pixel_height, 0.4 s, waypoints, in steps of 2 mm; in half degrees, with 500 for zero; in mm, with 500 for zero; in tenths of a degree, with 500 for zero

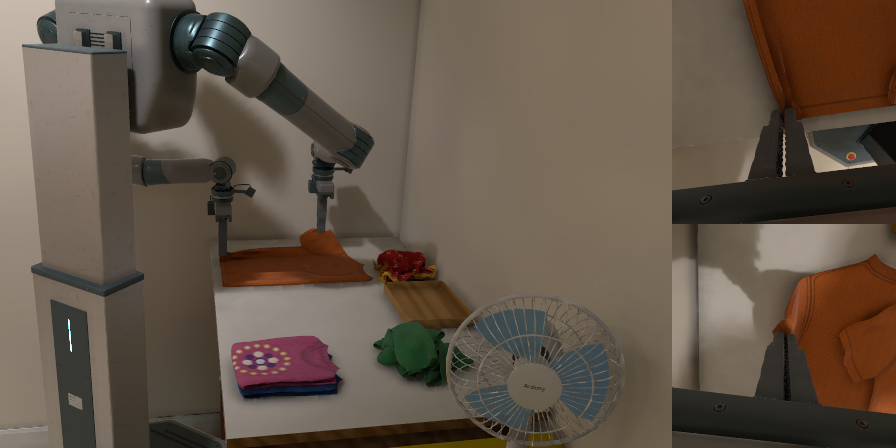R -12 670 1970, 0 100 3, 21 3 -98, 3. L -310 725 1863, 0 100 3, 21 3 -98, 5. Base. Camera 1539, 2 32 95, 100 -5 0

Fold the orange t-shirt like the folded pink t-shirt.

R324227444501500501500 L222250410502500501498 B500500500
